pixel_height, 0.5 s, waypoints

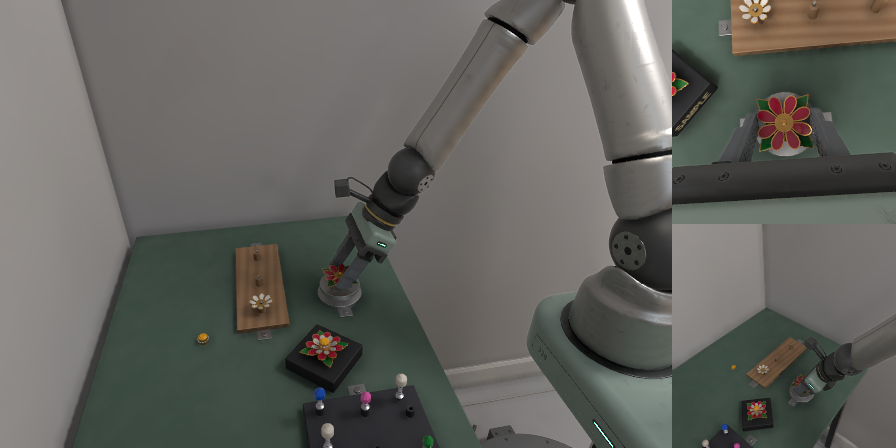R 9 513 662, -51 85 -11, -20 1 98, 54. Camera 566, 0 53 85, 100 0 0

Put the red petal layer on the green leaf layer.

R340272052500500500515
